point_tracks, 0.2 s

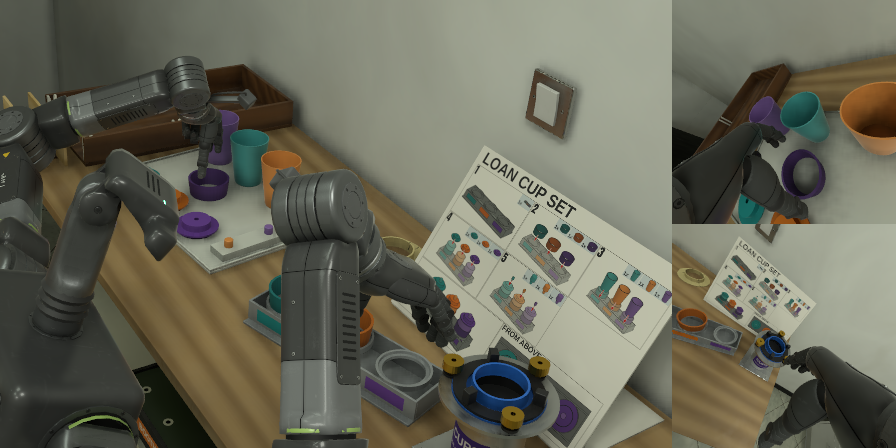R 52 126 1038, -8 85 51, 86 -19 46, 96, tips 15 -12 123, 21 106 124, 4 106 125, -13 107 122, -28 104 102. L -244 -125 1805, -8 86 51, -10 50 -86, 91, tips 15 6 125, 24 -100 125, 6 -100 126, -10 -40 66, -22 -39 60. Base. Camera 1759, 8 -85 -51
0: (395.0, 245.4, 0.977)
1: (336.4, 351.4, 1.011)
2: (425.6, 324.9, 1.065)
3: (0.015, -0.012, 0.123)
4: (0.021, 0.106, 0.124)
5: (0.004, 0.106, 0.125)
6: (-0.013, 0.107, 0.122)
7: (-0.028, 0.104, 0.102)
10: (207.5, 99.3, 1.743)
11: (200.4, 170.8, 1.757)
12: (212.9, 144.8, 1.852)
13: (0.015, 0.006, 0.125)
14: (0.024, -0.100, 0.125)
15: (0.006, -0.100, 0.126)
16: (-0.010, -0.040, 0.066)
17: (-0.022, -0.039, 0.060)
base: (0.000, 0.000, 0.000)

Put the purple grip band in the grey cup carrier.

0: (395.2, 245.5, 0.977)
1: (336.5, 351.4, 1.011)
2: (425.7, 324.9, 1.065)
10: (208.7, 107.8, 1.751)
11: (201.6, 178.9, 1.765)
12: (214.0, 152.8, 1.859)
15: (0.006, -0.099, 0.125)
17: (-0.021, -0.039, 0.060)
